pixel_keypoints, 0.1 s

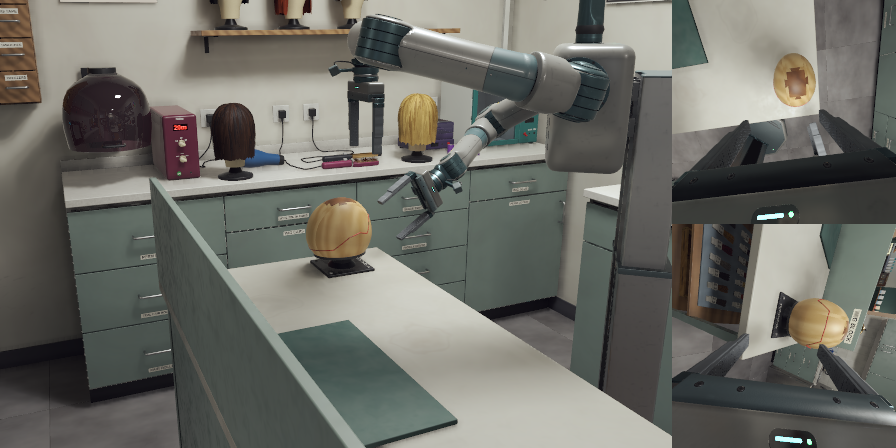R 166 -16 1932, -74 61 -28, -44 -75 -49, 128. L 77 -208 1730, 1 96 28, -39 -26 88, 128. Base. Camera 635, -1 -96 -28

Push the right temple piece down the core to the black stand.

R583454500 L528313500517375500541387499 B500500500
